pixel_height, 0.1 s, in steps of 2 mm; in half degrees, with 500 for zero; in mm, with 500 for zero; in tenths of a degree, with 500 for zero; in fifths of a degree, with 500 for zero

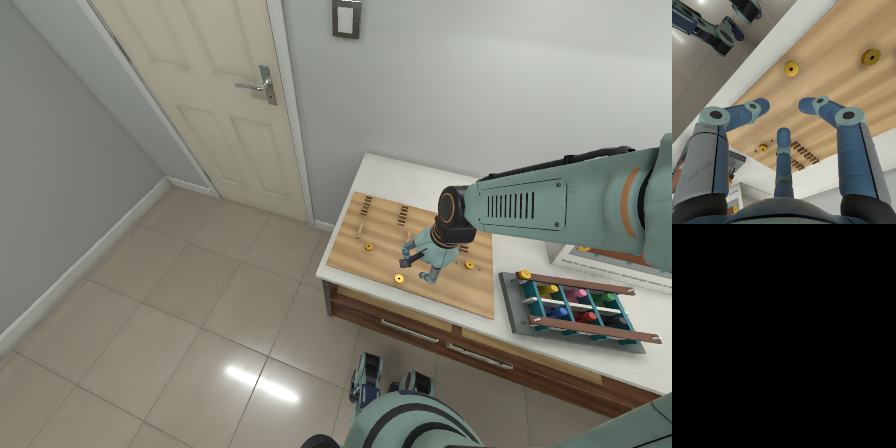R 222 550 225, 1 100 1, 1 -1 100, 39, tips 0 -27 146, 24 14 147, -24 13 146. Base. Head 19 58. Camera 1473, 0 84 54, 100 0 0

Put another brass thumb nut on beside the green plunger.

R406266449500458501501t500499500i500501499m499500500 B500500500
